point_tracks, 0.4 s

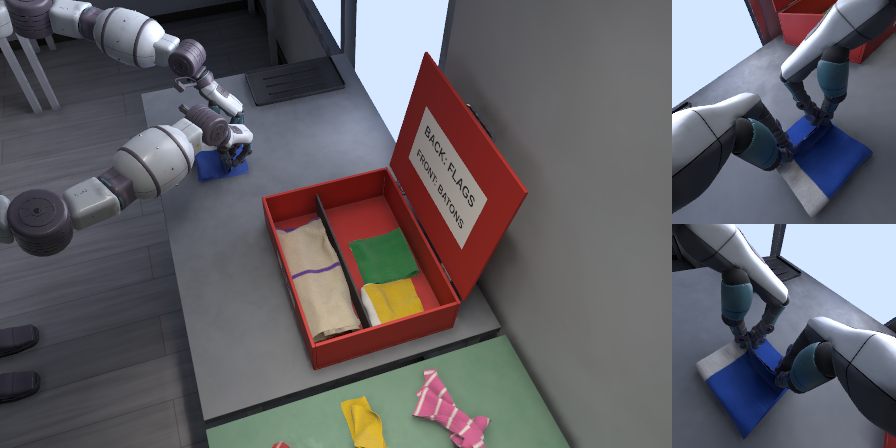R -303 -190 1699, -24 55 80, 75 -42 51, 0, tips 21 47 154, 30 62 154, 6 61 154. L -333 -259 1753, -16 76 63, -99 -14 -8, 0, tips 22 -47 154, 30 -65 156, 6 -61 154. Base. Camera 1254, 0 -63 -78
0: (234.6, 129.7, 1.602)
1: (227.4, 158.8, 1.693)
2: (233.2, 156.3, 1.704)
3: (0.021, 0.047, 0.154)
4: (0.030, 0.062, 0.154)
5: (0.006, 0.061, 0.154)
10: (225.4, 100.5, 1.678)
11: (220.4, 135.8, 1.753)
12: (227.1, 136.8, 1.754)
13: (0.022, -0.047, 0.154)
14: (0.030, -0.065, 0.156)
15: (0.006, -0.061, 0.154)
base: (0.000, 0.000, 0.000)

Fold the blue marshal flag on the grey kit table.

0: (237.0, 130.0, 1.609)
1: (229.0, 159.8, 1.697)
2: (234.8, 157.5, 1.708)
3: (0.022, 0.062, 0.150)
4: (0.029, 0.054, 0.151)
5: (0.006, 0.058, 0.152)
10: (228.1, 101.9, 1.681)
11: (221.9, 136.5, 1.756)
12: (228.6, 137.6, 1.758)
13: (0.023, -0.058, 0.150)
14: (0.029, -0.057, 0.153)
15: (0.006, -0.058, 0.153)
